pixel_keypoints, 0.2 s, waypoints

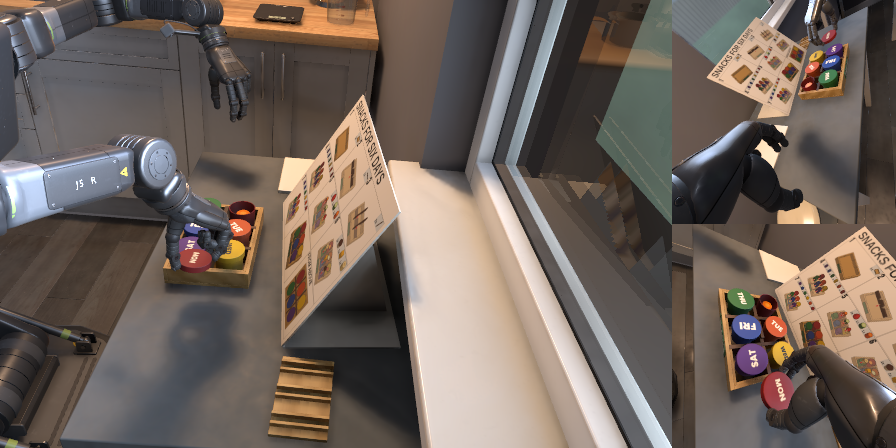R -233 54 874, -18 86 47, 69 -23 69, 52, tips 15 13 125, 23 80 126, 6 79 125, -10 42 60, -22 41 54. L -255 -267 1233, -8 82 56, -68 -46 57, 64, tips 15 -7 124, 24 -86 125, 6 -86 125, -10 -40 66, -21 -39 59. Base. Camera 641, 8 -82 -56

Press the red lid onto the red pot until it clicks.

R383422560362521561389510547t500505500i500498500m500498500r500500499l500500500 L389252500380319502402338498t500500500i500500500m500500500r500500500l500500499 B500500500
